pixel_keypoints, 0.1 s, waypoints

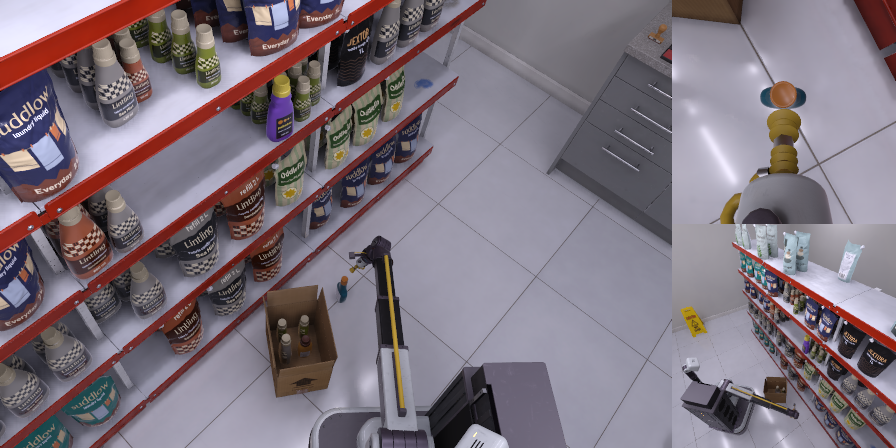R 66 199 2464, -61 57 55, -48 -82 32, 40. Camera 2390, 10 -55 -83

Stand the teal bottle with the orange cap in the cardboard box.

R524548497516580504508563504
